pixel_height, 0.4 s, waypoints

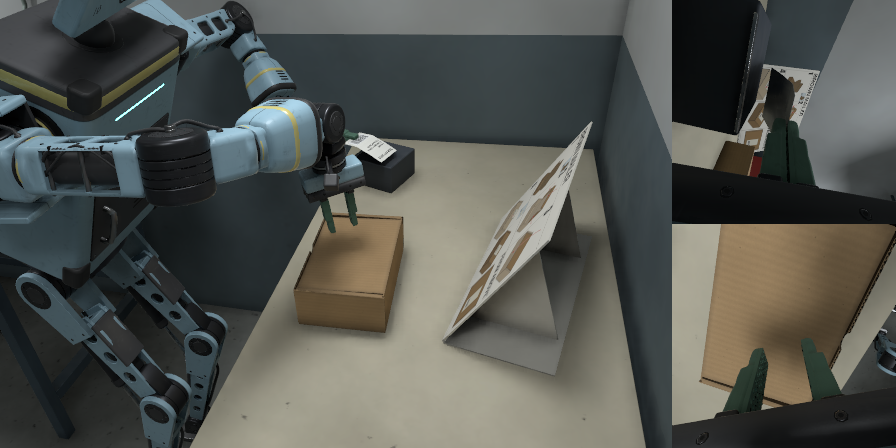R -35 631 941, 12 99 -3, -95 11 -31, 34. L -6 654 1353, 83 1 -56, 2 -100 2, 0. Base. Camera 771, -4 56 83, 100 8 0

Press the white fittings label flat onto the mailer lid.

R353221149497449508500 L343156143498490498500 B500500500
